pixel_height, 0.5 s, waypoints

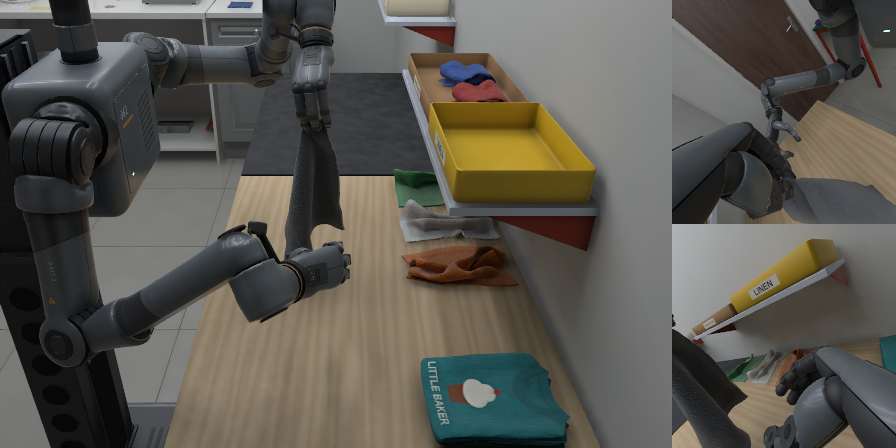R -36 587 881, -19 43 88, 98 0 21, 36, tips 17 20 124, 26 72 125, 6 73 125, -15 73 121. L -43 425 1082, 13 99 -2, 14 0 99, 0, tips 15 -44 122, 24 -55 124, 6 -54 124, -13 -50 121. Base. Camera 782, 0 51 86, 100 0 0

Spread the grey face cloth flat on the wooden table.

R313249196502495500501t500500500i500500500m500500500r500500500 L307120361500541500500t506470483i498520490m500511495r500501500 B500500500
